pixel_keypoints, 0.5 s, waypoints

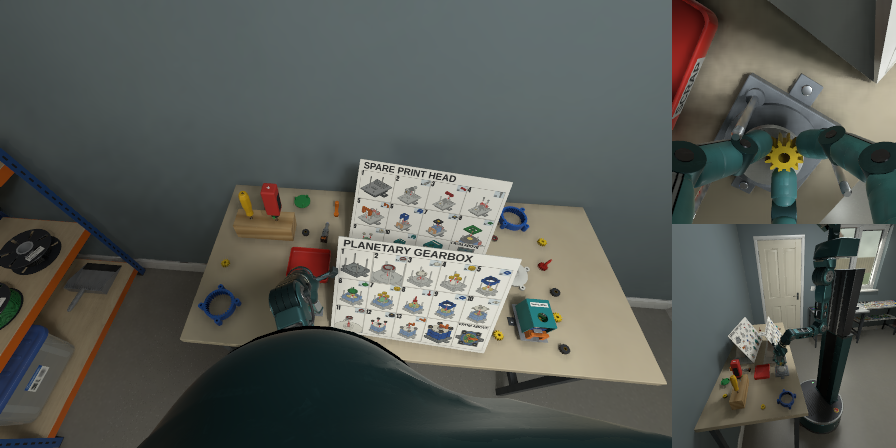R -86 220 829, 1 55 83, -7 83 -55, 20, tips 0 -18 152, 16 9 152, -16 9 152. Base. Camera 873, 0 -57 -82

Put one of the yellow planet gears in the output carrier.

R464594506469612500468625510t500512494i487491493m513490492
